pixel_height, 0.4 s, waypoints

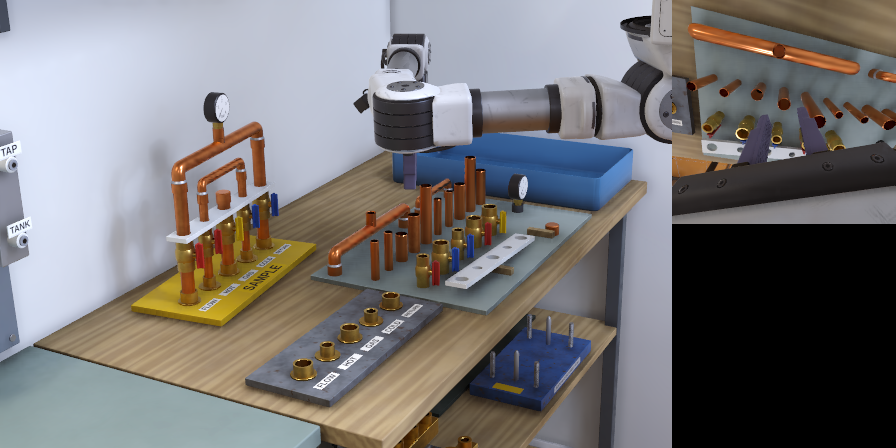R 108 610 1880, 0 100 1, 10 -1 99, 34. Base. Camera 756, -1 34 94, 100 4 0

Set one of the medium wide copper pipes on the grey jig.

R413222063498500499500
